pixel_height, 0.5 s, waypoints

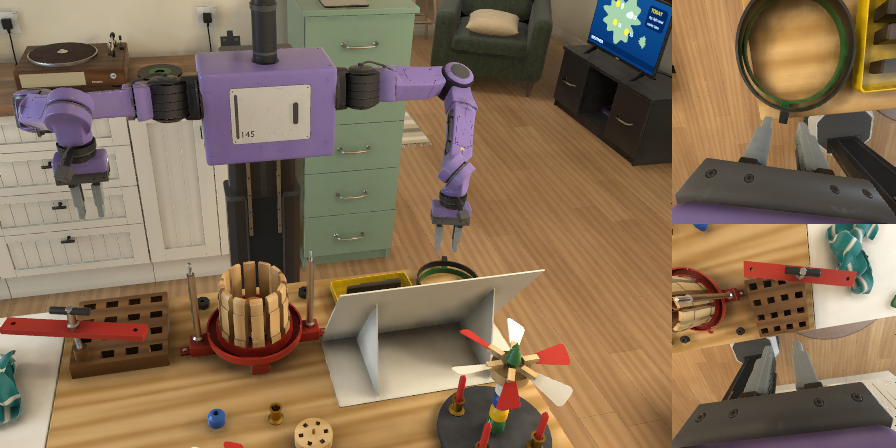R -467 687 1052, 1 100 0, -97 1 -23, 26. L 322 951 1331, -1 99 -11, -100 0 4, 34. Base. Camera 1019, 2 56 83, 100 -3 0

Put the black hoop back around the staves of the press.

R090209332500500501500 L444256031500501500500
